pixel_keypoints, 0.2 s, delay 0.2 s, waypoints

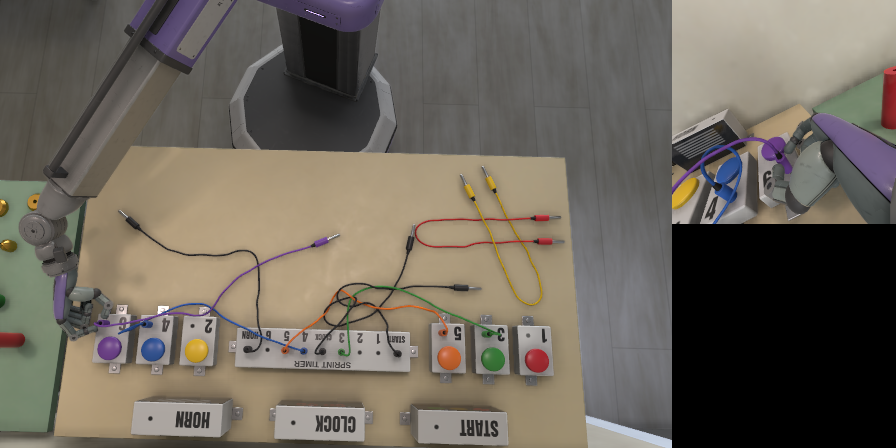R -477 206 1048, 74 54 40, -55 83 -11, 3, tips 21 30 106, 18 64 104, 7 32 72, -8 29 66, -17 30 58. Base. Camera 1120, 0 -23 -97

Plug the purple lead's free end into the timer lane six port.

R200600471264633472254652472t497499498i499503501m499503514r500500509l500502511 B500500500
